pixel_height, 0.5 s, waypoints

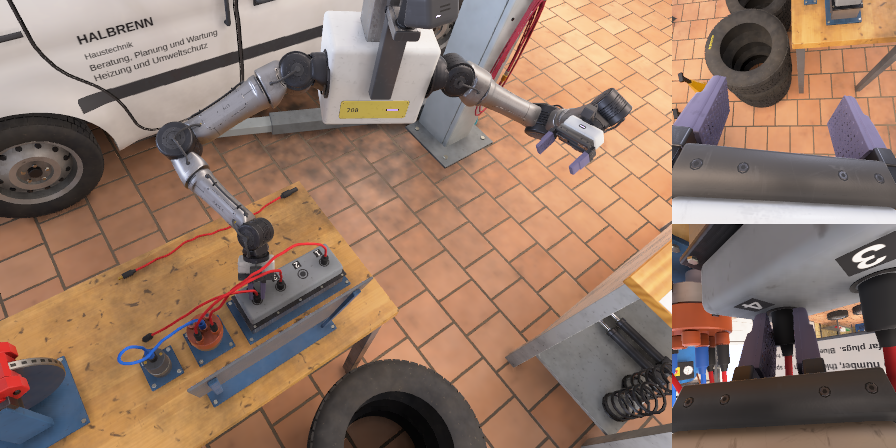R -92 1129 475, 5 78 -62, 100 1 9, 20. L 662 787 741, -65 55 -53, -47 27 84, 94. Camera 1263, 9 84 53, 99 -11 0

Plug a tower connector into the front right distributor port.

R256292133501500500512 L556156476
